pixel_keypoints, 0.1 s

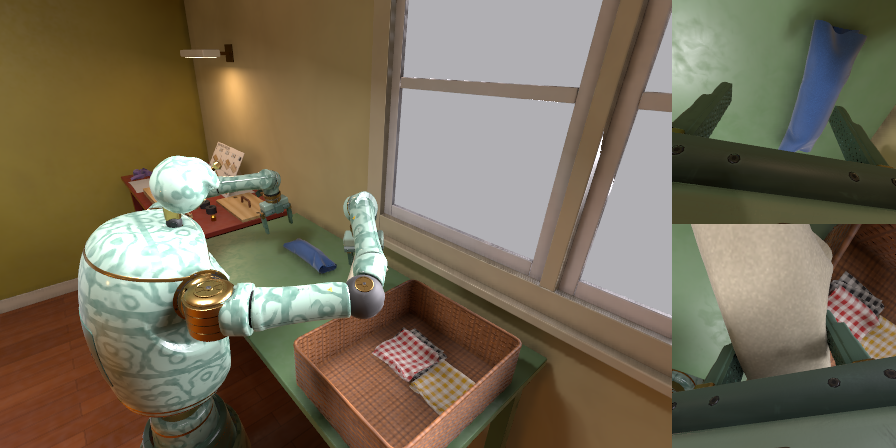R 92 131 1089, 12 84 53, 98 -2 -20, 71. L -239 7 1516, 11 86 50, 79 -38 48, 103. Base. Camera 819, 0 -90 -43

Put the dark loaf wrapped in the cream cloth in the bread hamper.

R528518478518567482545571473 L437463500 B500500500
